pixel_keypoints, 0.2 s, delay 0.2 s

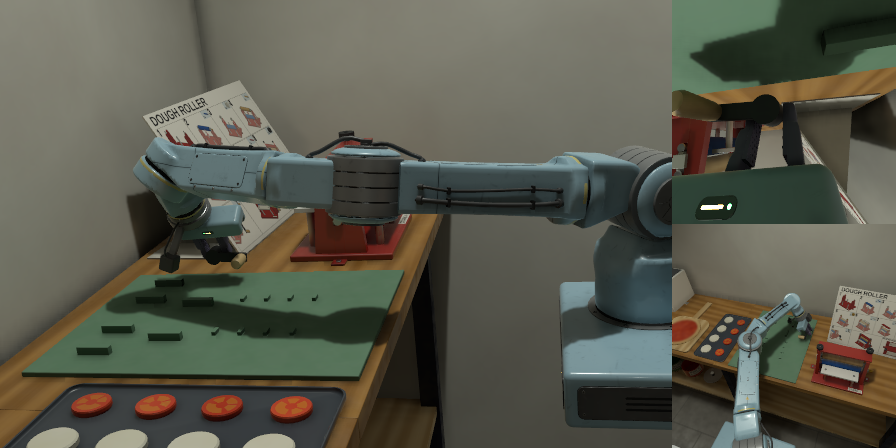R -210 45 1390, 21 65 73, -98 8 20, 25. Base. Camera 469, -11 -95 -29

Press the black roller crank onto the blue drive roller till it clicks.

R379371531409454524390465514 B500500500
